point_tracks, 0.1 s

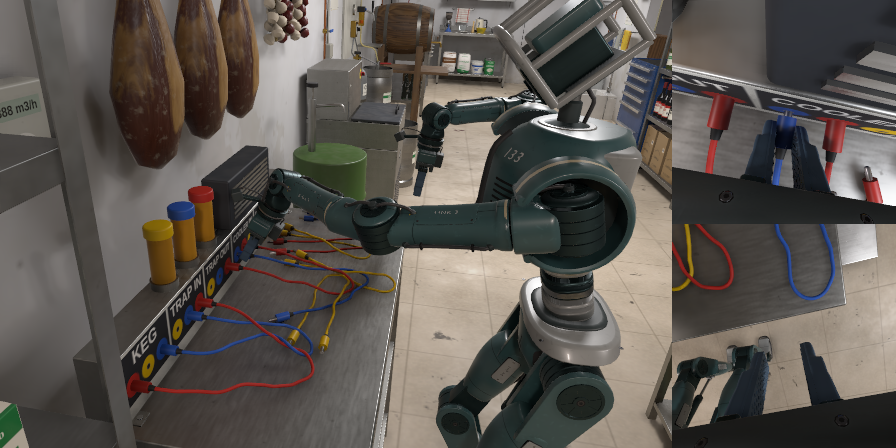R 229 -97 1447, -17 89 43, 18 -40 90, 32. L -211 70 1231, -48 76 44, 19 -40 90, 16. Base. Camera 647, 3 -91 -42
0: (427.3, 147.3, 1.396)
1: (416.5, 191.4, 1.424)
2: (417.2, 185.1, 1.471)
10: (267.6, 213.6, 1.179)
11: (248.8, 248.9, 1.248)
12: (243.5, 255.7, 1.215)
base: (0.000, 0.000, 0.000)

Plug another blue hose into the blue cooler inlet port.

0: (426.8, 147.4, 1.397)
1: (416.1, 191.5, 1.425)
2: (416.8, 185.2, 1.472)
10: (263.0, 214.2, 1.181)
11: (242.4, 250.2, 1.243)
12: (239.3, 254.0, 1.225)
